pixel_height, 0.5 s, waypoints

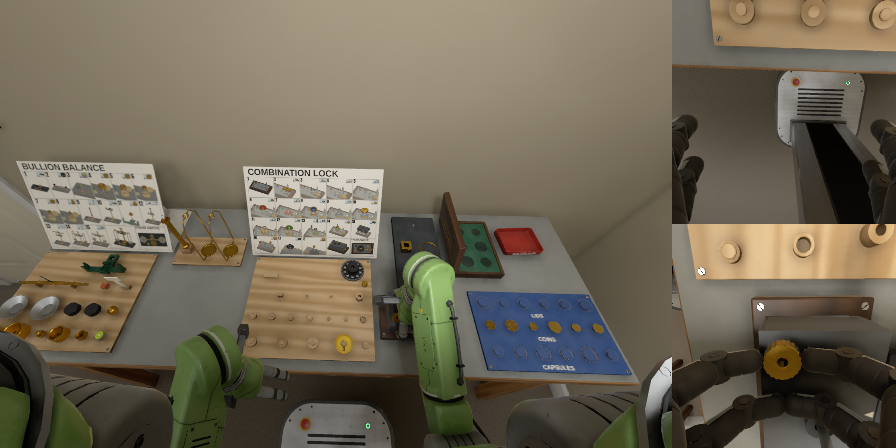R 178 735 247, 0 100 0, 1 0 100, 24, tips 18 -21 131, 18 19 131, -18 7 131, -18 -7 131. L -183 686 87, 0 100 0, 100 0 -2, 126, tips 18 74 147, 18 -74 147, -18 -74 147, -18 74 147. Base. Camera 807, 0 79 61, 100 0 0

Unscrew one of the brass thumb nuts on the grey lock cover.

R402317072500473500480t500512495i500484493m500488492r500511492 B500500500
